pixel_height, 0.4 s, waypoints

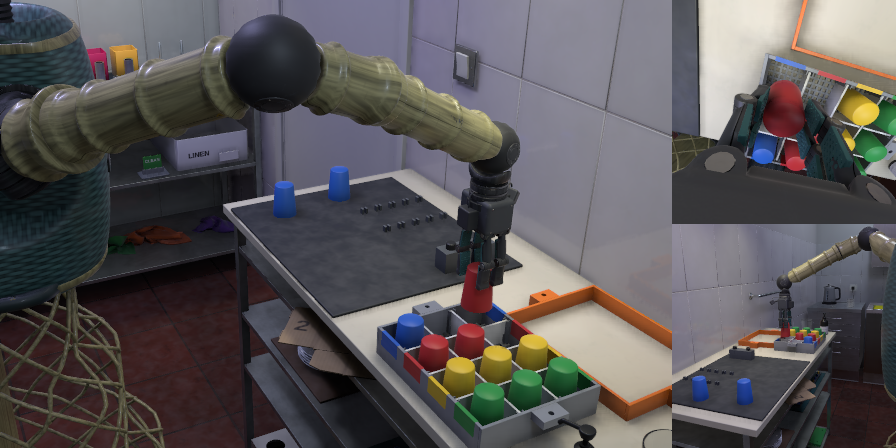R 261 693 1249, 0 100 0, 46 0 -89, 45. Base. Camera 841, 0 44 90, 100 -1 0

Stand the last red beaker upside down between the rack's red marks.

R507288142500500500498 B500500500
